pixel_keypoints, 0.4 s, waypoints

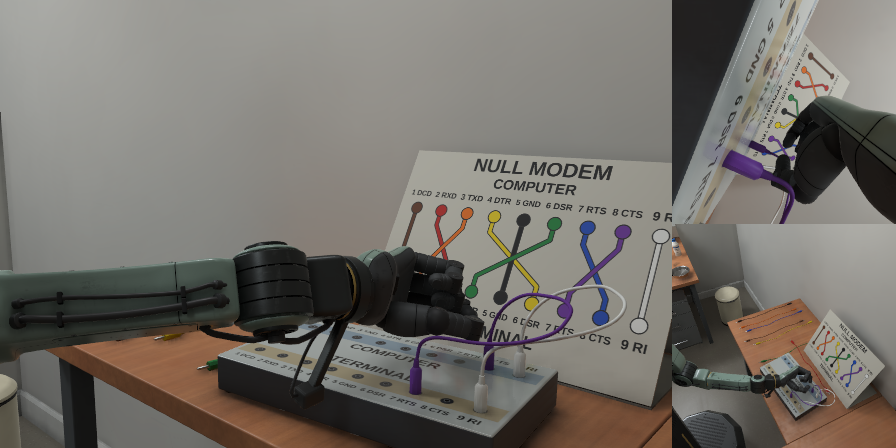R 161 105 729, 97 23 4, 0 -20 98, 5, tips 22 39 129, 24 74 130, 8 52 89, -13 49 80. Base. Camera 326, 0 -99 -17

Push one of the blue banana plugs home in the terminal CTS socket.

R500539512602596516598585522t500499500i500501500m500500500r500500500 B500500500
